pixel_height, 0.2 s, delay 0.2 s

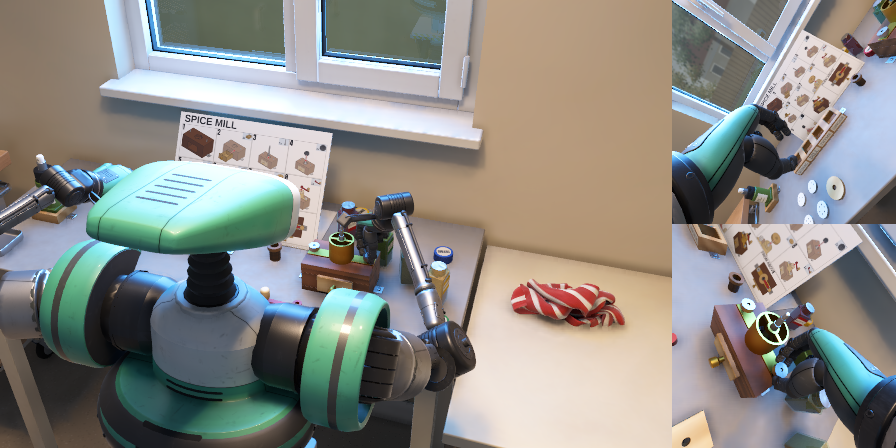R 74 962 1282, 1 100 1, -30 0 95, 20, tips 15 29 125, 24 64 126, 7 64 126, -10 40 66, -22 40 59. L -447 814 1264, -6 89 45, -56 34 -76, 33, tips 16 -23 124, 24 -70 125, 6 -71 125, -10 -40 66, -21 -39 60. Base. Camera 1064, 0 57 83, 100 0 0

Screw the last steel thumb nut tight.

R367254101500500500482t505538481i497483492m499482490r500500495l501500497 L127203250500500500501t500501500i500499500m500500500r500500500l500500500 B500500500
